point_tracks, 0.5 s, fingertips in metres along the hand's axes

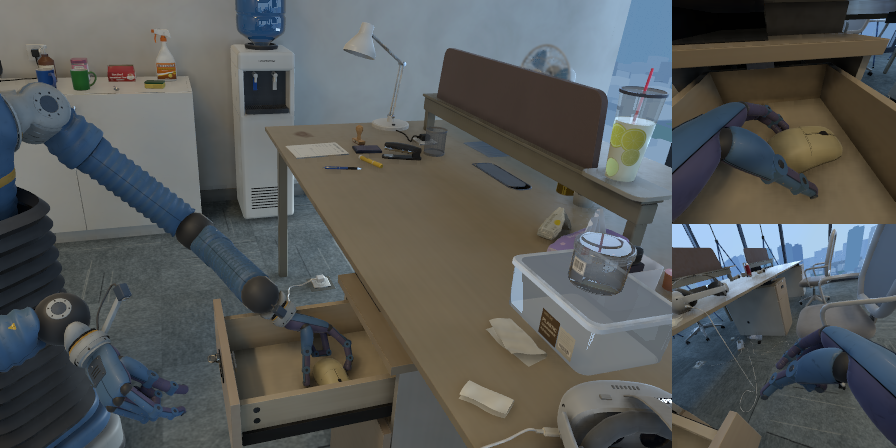R -262 290 877, 77 48 43, 22 42 -88, 19, tips 16 17 144, 15 66 142, 6 35 80, -9 32 71. L -23 340 1218, 29 94 -18, -88 18 -45, 91, tips 15 11 144, 24 -94 142, 7 -96 142, -8 -32 69. Camera 1379, 4 -90 -43
0: (108.6, 371.7, 0.826)
1: (177.7, 389.7, 0.894)
2: (176.8, 406.4, 0.860)
3 thumb: (0.016, 0.017, 0.144)
4 index: (0.015, 0.066, 0.142)
5 middle: (0.006, 0.035, 0.080)
6 ring: (-0.009, 0.032, 0.071)
10: (310.6, 320.0, 1.240)
11: (303.3, 378.3, 1.193)
12: (346.1, 363.6, 1.242)
13 thumb: (0.015, 0.011, 0.144)
14 index: (0.024, -0.094, 0.142)
15 middle: (0.007, -0.096, 0.142)
16 ring: (-0.008, -0.032, 0.069)

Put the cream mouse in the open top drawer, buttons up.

0: (108.7, 371.6, 0.826)
1: (177.7, 390.0, 0.893)
2: (176.8, 405.9, 0.861)
3 thumb: (0.015, 0.018, 0.144)
4 index: (0.015, 0.065, 0.142)
10: (306.1, 295.4, 1.208)
11: (298.9, 354.0, 1.160)
12: (342.4, 340.2, 1.209)
13 thumb: (0.015, 0.012, 0.144)
15 middle: (0.007, -0.095, 0.142)
16 ring: (-0.009, -0.031, 0.070)
